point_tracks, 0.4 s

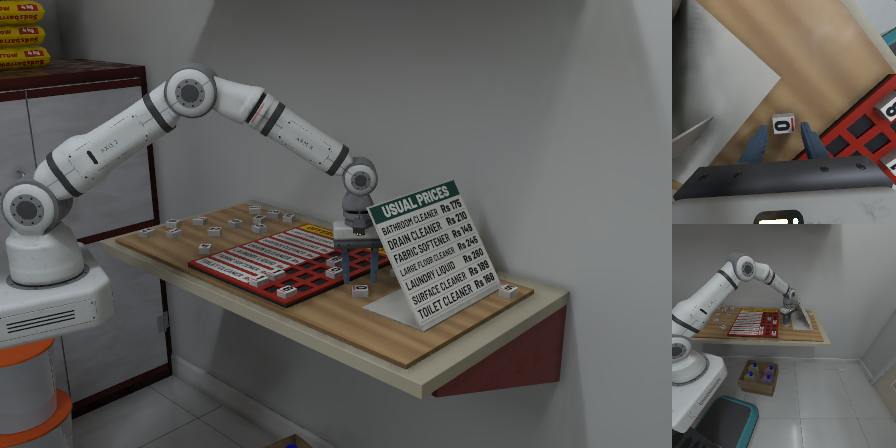R 52 114 1532, 1 95 31, -100 3 -4, 47. Base. Camera 1501, -1 -95 -31
0: (358.9, 222.9, 1.495)
1: (374.5, 275.5, 1.534)
2: (343.6, 276.5, 1.531)
base: (0.000, 0.000, 0.000)

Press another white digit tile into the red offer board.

0: (358.5, 223.8, 1.496)
1: (374.3, 276.3, 1.534)
2: (343.3, 277.3, 1.532)
